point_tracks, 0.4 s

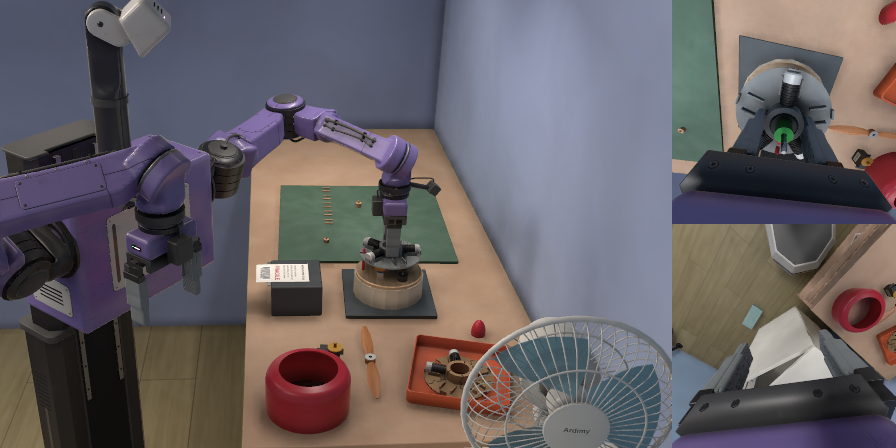R -250 111 1229, -3 89 45, 57 -36 74, 94. L 121 46 1834, -3 89 45, 4 45 -89, 50. Base. Camera 1803, 3 -89 -45
0: (160.3, 226.2, 1.174)
1: (136.9, 315.4, 1.187)
2: (192.8, 282.5, 1.271)
10: (393.2, 194.7, 1.780)
11: (391.5, 251.8, 1.803)
12: (388.5, 236.6, 1.865)
base: (0.000, 0.000, 0.000)

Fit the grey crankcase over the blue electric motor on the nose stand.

0: (160.4, 226.2, 1.174)
1: (137.0, 315.4, 1.187)
2: (192.9, 282.5, 1.271)
10: (392.8, 194.8, 1.780)
11: (391.4, 253.3, 1.797)
12: (387.8, 235.3, 1.871)
